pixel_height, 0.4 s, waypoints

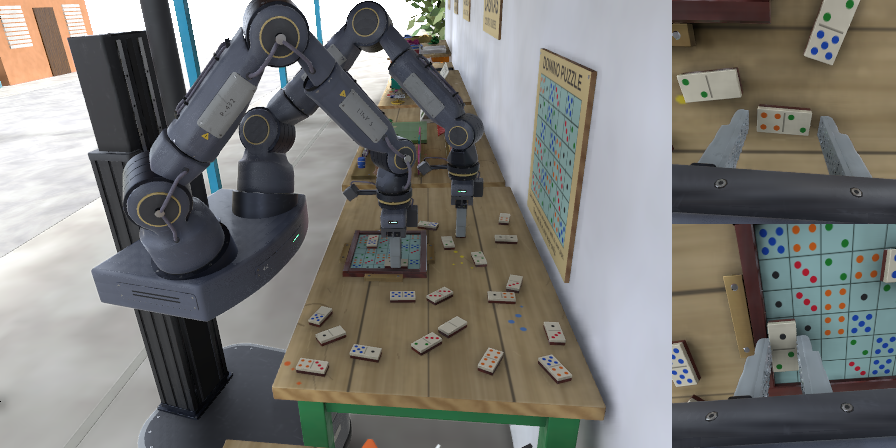R 86 488 895, 0 100 0, 17 0 99, 22. L 256 496 1049, 0 100 0, 24 0 97, 61. Base. Camera 518, -3 41 91, 100 8 0

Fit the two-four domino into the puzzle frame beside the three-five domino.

R395258029500501500515 L460226018500499499453 B501501500
